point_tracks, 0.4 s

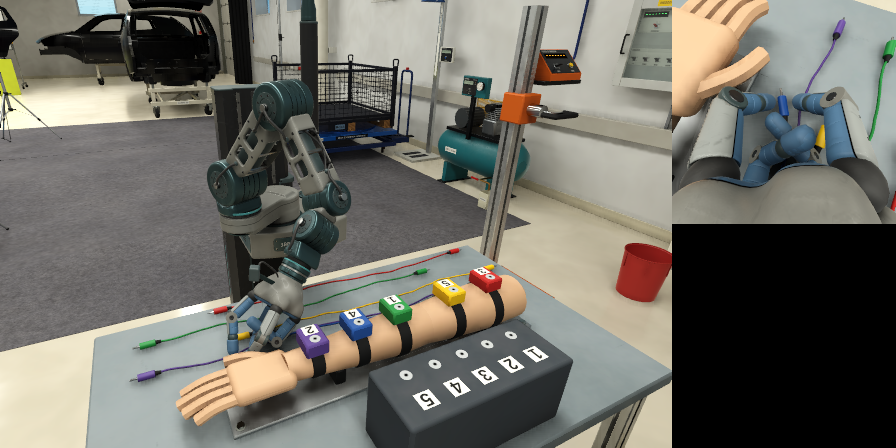R -163 241 768, -47 86 -19, -22 10 97, 0, tips 0 -28 157, 28 0 158, 0 -16 129, 24 0 98. Base. Camera 552, 1 -91 -42
0: (279.8, 294.6, 0.791)
1: (248.0, 353.2, 0.758)
2: (247.9, 351.0, 0.778)
3: (0.000, -0.028, 0.157)
4: (0.028, 0.000, 0.158)
5: (0.000, -0.016, 0.129)
6: (0.024, 0.000, 0.098)
base: (0.000, 0.000, 0.000)

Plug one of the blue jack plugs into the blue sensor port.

0: (279.7, 297.4, 0.795)
1: (248.3, 355.9, 0.762)
2: (248.1, 353.7, 0.781)
5: (0.000, -0.018, 0.127)
6: (0.023, 0.000, 0.099)
